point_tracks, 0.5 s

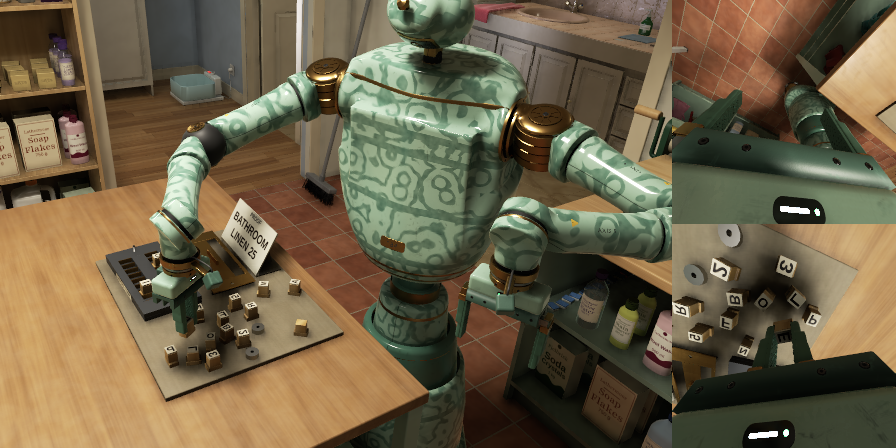R -279 183 1131, -4 87 48, -42 42 -80, 20. L 253 188 953, -4 87 49, -83 -31 47, 110. Base. Camera 799, 4 -87 -49
0: (180.4, 267.2, 1.073)
1: (192.0, 315.3, 1.147)
2: (178.8, 327.0, 1.115)
10: (510.0, 279.5, 0.895)
11: (457.8, 326.4, 0.984)
12: (536.4, 359.5, 0.923)
base: (0.000, 0.000, 0.000)

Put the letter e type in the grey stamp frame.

0: (159.9, 238.0, 1.118)
1: (171.8, 287.4, 1.188)
2: (160.2, 294.2, 1.167)
10: (509.9, 279.3, 0.895)
11: (457.7, 326.3, 0.984)
12: (536.3, 359.3, 0.923)
